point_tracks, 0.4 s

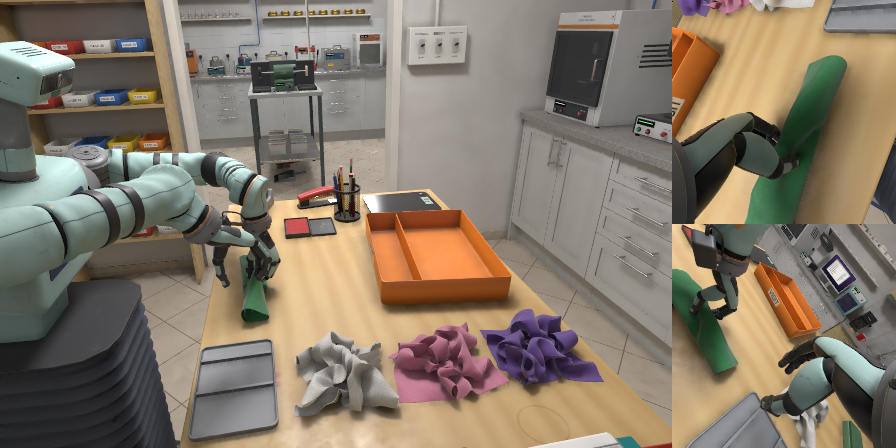R -164 93 766, 3 91 42, 89 -22 41, 44, tips 13 11 104, 18 68 106, 3 68 105. L -184 119 987, -47 76 45, -85 -52 1, 2, tips 15 -32 104, 18 -49 104, 4 -44 106. Base. Camera 1448, -3 -91 -41
0: (232.4, 212.9, 0.716)
1: (222.9, 280.8, 0.753)
2: (258.6, 271.2, 0.779)
3: (0.013, 0.011, 0.104)
4: (0.018, 0.068, 0.106)
5: (0.003, 0.068, 0.105)
10: (274.8, 235.7, 0.934)
11: (249.1, 273.1, 0.987)
12: (257.5, 278.3, 0.987)
13: (0.015, -0.032, 0.104)
14: (0.018, -0.049, 0.104)
15: (0.004, -0.044, 0.106)
base: (0.000, 0.000, 0.000)

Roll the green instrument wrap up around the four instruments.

0: (232.4, 212.8, 0.716)
1: (222.7, 280.8, 0.753)
2: (258.7, 271.1, 0.779)
5: (0.004, 0.068, 0.106)
10: (284.9, 238.2, 0.940)
11: (254.6, 273.4, 0.989)
12: (261.7, 278.7, 0.989)
13: (0.015, -0.049, 0.097)
14: (0.017, -0.040, 0.101)
15: (0.004, -0.036, 0.102)
